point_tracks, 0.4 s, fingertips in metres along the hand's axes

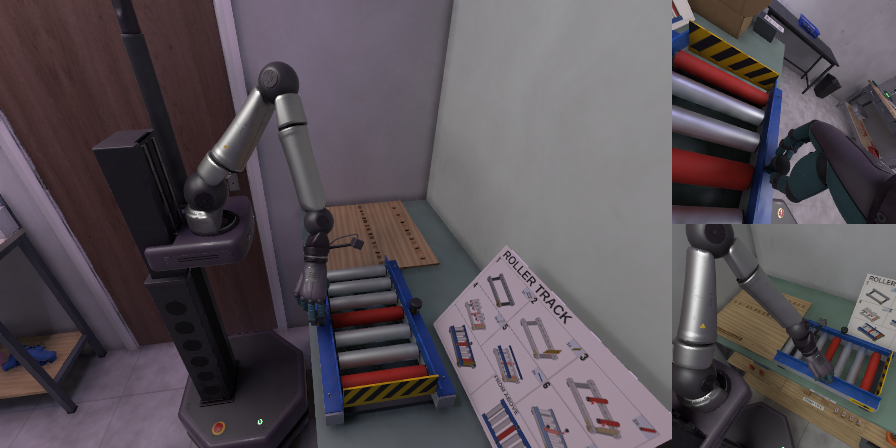R -40 230 820, 4 84 55, -17 55 -82, 24, tips 17 28 124, 24 66 125, 7 67 125, -10 42 56, -22 42 51. Base. Camera 745, -3 -84 -55
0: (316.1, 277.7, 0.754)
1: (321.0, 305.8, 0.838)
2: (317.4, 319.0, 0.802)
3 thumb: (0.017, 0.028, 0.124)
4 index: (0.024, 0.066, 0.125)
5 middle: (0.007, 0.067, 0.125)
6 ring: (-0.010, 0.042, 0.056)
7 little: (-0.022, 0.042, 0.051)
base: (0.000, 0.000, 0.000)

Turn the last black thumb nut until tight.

0: (315.5, 276.4, 0.753)
1: (319.3, 303.9, 0.839)
2: (316.8, 319.0, 0.798)
3 thumb: (0.017, 0.025, 0.124)
4 index: (0.024, 0.070, 0.125)
5 middle: (0.006, 0.071, 0.125)
6 ring: (-0.010, 0.043, 0.056)
7 little: (-0.021, 0.042, 0.051)
